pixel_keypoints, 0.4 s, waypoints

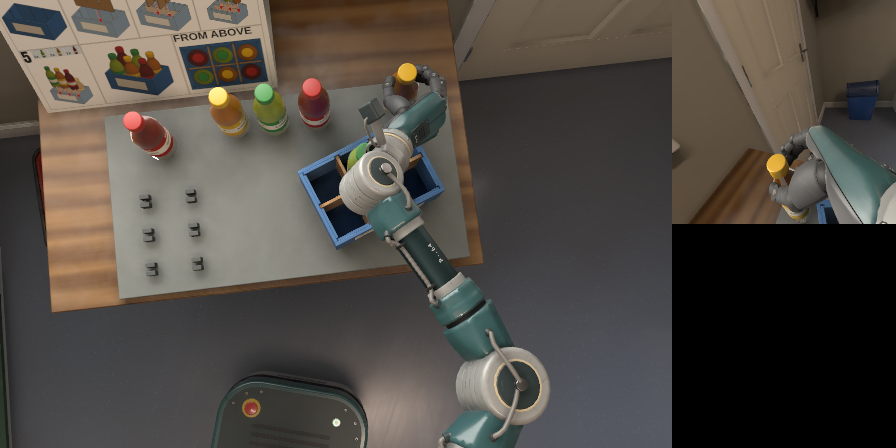R 110 -227 1021, -19 -70 69, 97 -24 2, 30, tips 15 24 125, 24 69 125, 7 69 125, -10 40 66, -22 39 60. Base. Camera 1155, 0 -11 -99

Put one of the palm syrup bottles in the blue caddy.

R590350500560287500577280500t500513497i499491498m499492498r500500498l501500498 B500500500
